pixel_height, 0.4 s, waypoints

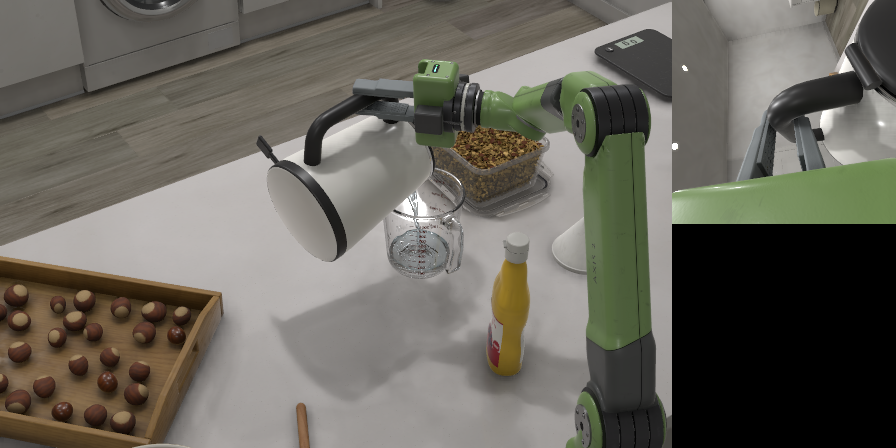R 17 798 1261, -96 6 27, 8 100 6, 22. Camera 1141, 0 63 78, 100 1 0

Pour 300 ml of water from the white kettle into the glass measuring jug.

R357090348497500505478
